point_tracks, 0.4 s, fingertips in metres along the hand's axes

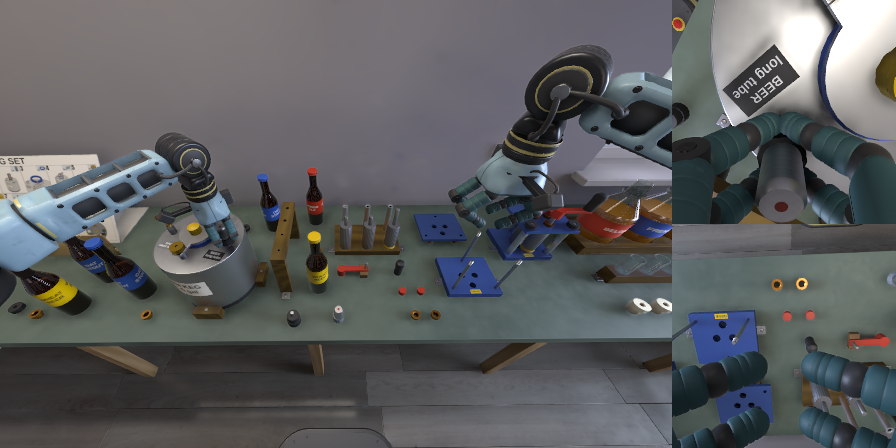R 260 -2 425, 0 71 71, -100 -2 1, 16, tips 18 -16 109, 19 17 109, -19 16 109, -19 -16 109. L -272 33 582, 0 70 71, -59 -57 57, 0, tips 19 4 129, 19 -9 130, -19 -9 130, -19 8 130. Base. Head 0 45. Camera 1371, 0 -70 -71
0: (517.4, 162.0, 0.340)
1: (490.9, 221.8, 0.424)
2: (470.3, 221.4, 0.425)
3 thumb: (0.018, -0.016, 0.109)
4 index: (0.019, 0.017, 0.109)
5 middle: (-0.019, 0.016, 0.109)
6 ring: (-0.019, -0.016, 0.109)
10: (204.7, 198.2, 0.496)
11: (222.6, 233.9, 0.587)
12: (225.2, 238.9, 0.576)
13 thumb: (0.019, 0.004, 0.129)
14 index: (0.019, -0.009, 0.130)
15 middle: (-0.019, -0.009, 0.130)
16 ring: (-0.019, 0.008, 0.130)
base: (0.000, 0.000, 0.000)
head: (-0.001, 0.786)

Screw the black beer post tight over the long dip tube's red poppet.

0: (517.9, 162.0, 0.339)
1: (491.3, 221.9, 0.424)
2: (470.5, 221.5, 0.424)
6 ring: (-0.019, -0.016, 0.108)
10: (204.8, 197.5, 0.495)
11: (226.8, 233.1, 0.586)
12: (221.2, 238.8, 0.573)
13 thumb: (0.018, -0.005, 0.125)
14 index: (0.019, 0.007, 0.122)
15 middle: (-0.019, 0.008, 0.122)
16 ring: (-0.019, -0.009, 0.121)
